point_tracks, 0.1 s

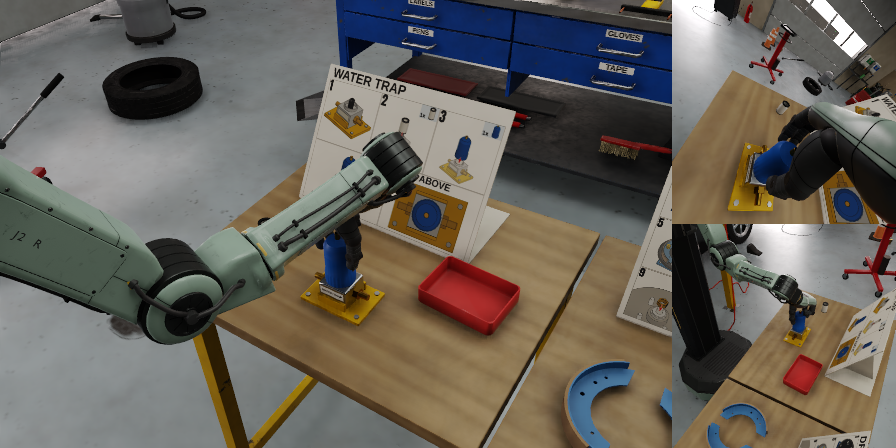R 4 44 1074, 6 78 62, -57 -48 66, 58, tips 20 17 149, 31 94 150, 8 95 150, -13 49 79. Camera 824, -7 -78 -62
0: (332.9, 192.0, 1.000)
1: (350.6, 260.0, 1.048)
2: (324.8, 237.1, 1.100)
3: (0.020, 0.017, 0.149)
4: (0.031, 0.094, 0.150)
5: (0.008, 0.095, 0.150)
6: (-0.013, 0.049, 0.079)

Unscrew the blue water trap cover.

0: (332.3, 192.3, 1.000)
1: (342.7, 262.8, 1.045)
2: (331.5, 234.9, 1.105)
6: (-0.013, 0.048, 0.079)
